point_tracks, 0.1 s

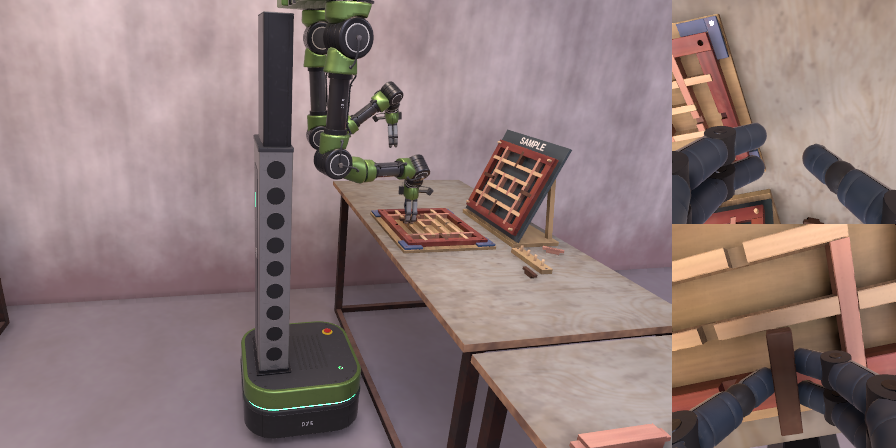R 282 -21 1877, -2 93 38, 8 38 -92, 9, tips 0 -12 145, 12 13 147, -12 14 146. L 251 -359 2129, 8 91 40, 6 -40 91, 23, tips 0 21 145, 12 -20 147, -12 -19 146. Base. Camera 677, 5 -94 -34
0: (409.9, 188.4, 1.831)
1: (406.7, 216.4, 1.890)
2: (408.3, 219.1, 1.863)
3: (0.000, -0.012, 0.145)
4: (0.012, 0.013, 0.147)
5: (-0.012, 0.014, 0.146)
10: (390.9, 114.5, 2.081)
11: (391.7, 140.6, 2.149)
12: (392.1, 143.0, 2.109)
13: (0.000, 0.021, 0.145)
14: (0.012, -0.020, 0.147)
15: (-0.012, -0.019, 0.146)
base: (0.000, 0.000, 0.000)

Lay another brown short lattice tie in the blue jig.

0: (406.2, 186.9, 1.883)
1: (402.9, 214.3, 1.940)
2: (404.6, 216.2, 1.923)
3: (0.000, 0.001, 0.138)
4: (0.012, 0.000, 0.142)
5: (-0.012, 0.001, 0.142)
10: (390.8, 114.5, 2.081)
11: (391.6, 140.6, 2.149)
12: (392.0, 143.0, 2.110)
13: (0.000, 0.021, 0.146)
14: (0.012, -0.019, 0.147)
